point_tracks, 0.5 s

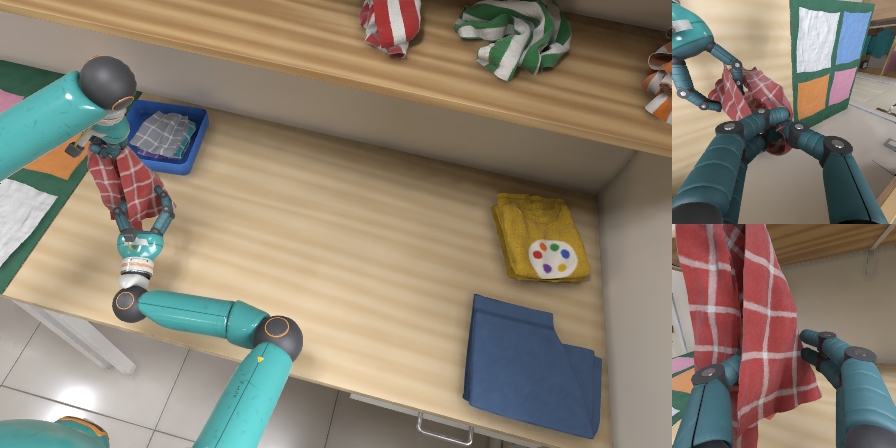R -403 -62 998, -3 -93 36, 100 0 8, 35, tips 0 -26 146, 12 25 147, -12 25 147. L -434 -149 853, -50 20 84, -75 -58 -31, 0, tips 0 0 140, 12 -4 144, -12 -5 145. Base. Camera 1842, 6 -53 -84
0: (138.9, 247.4, 0.955)
1: (132.5, 193.6, 0.996)
2: (159.0, 193.8, 1.001)
3: (0.000, -0.026, 0.146)
4: (0.012, 0.025, 0.147)
5: (-0.012, 0.025, 0.147)
10: (101.3, 114.8, 0.752)
11: (91.1, 137.5, 0.850)
12: (101.1, 144.4, 0.856)
13: (0.000, 0.000, 0.140)
14: (0.012, -0.004, 0.144)
15: (-0.012, -0.005, 0.145)
base: (0.000, 0.000, 0.000)

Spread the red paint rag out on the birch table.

0: (137.3, 254.2, 0.956)
1: (131.7, 200.3, 0.998)
2: (158.0, 200.6, 1.002)
3: (0.000, -0.027, 0.146)
4: (0.012, 0.026, 0.147)
5: (-0.012, 0.026, 0.147)
10: (101.3, 114.7, 0.752)
11: (91.1, 137.5, 0.850)
12: (101.1, 144.4, 0.856)
13: (0.000, -0.016, 0.129)
14: (0.012, 0.014, 0.135)
15: (-0.012, 0.014, 0.134)
